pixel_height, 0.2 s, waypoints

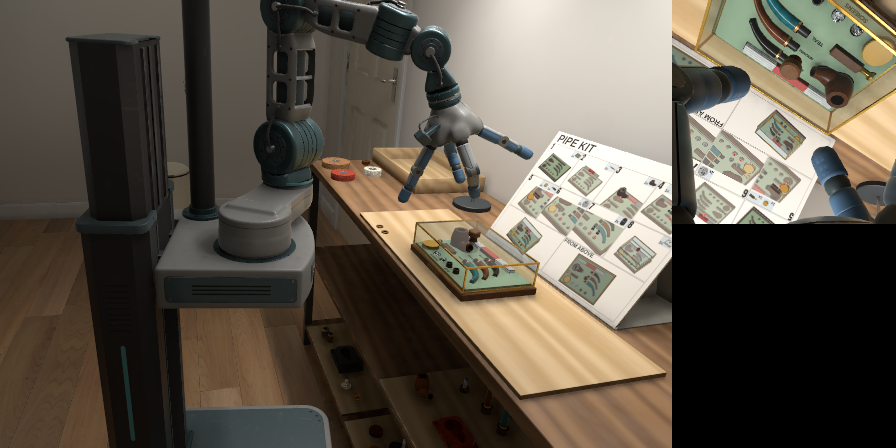R 270 273 939, 39 92 3, -7 0 100, 70, tips 0 -44 157, 124 0 138, 0 44 157, -124 0 138. Base. Camera 474, 2 37 93, 100 -6 0

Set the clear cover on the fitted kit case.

R446165232501500498500t500500500m500500500r500500500 B500500500
